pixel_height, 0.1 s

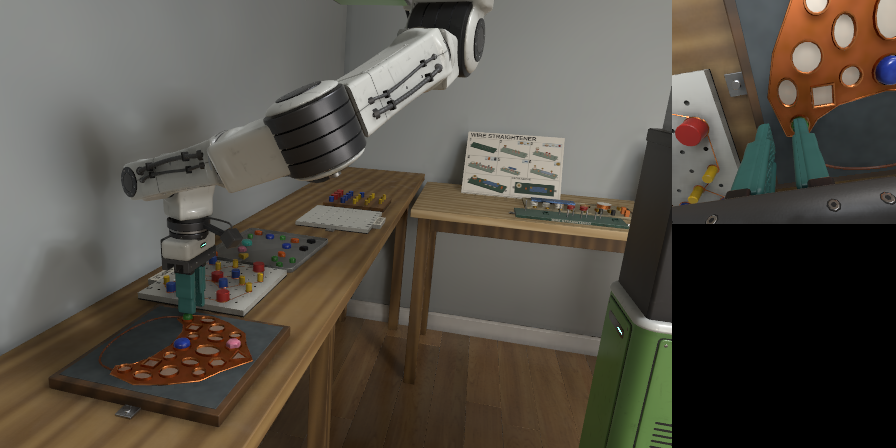R -233 384 826, 0 100 0, -25 0 -97, 21. Base. Camera 431, 1 27 96, 100 -5 0

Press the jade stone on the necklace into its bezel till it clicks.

R196284066501500500503 B500500500
